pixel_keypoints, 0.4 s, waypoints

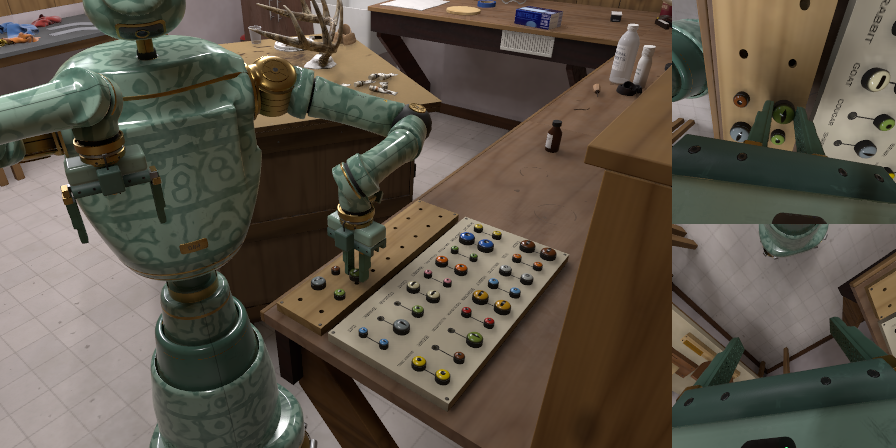R -342 0 872, 3 84 54, 89 -26 36, 110. L 42 95 1086, 3 84 54, 73 35 -59, 27. Base. Camera 699, -3 -84 -54

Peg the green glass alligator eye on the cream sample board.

R269398500 L531481469533563477528555465 B500500500
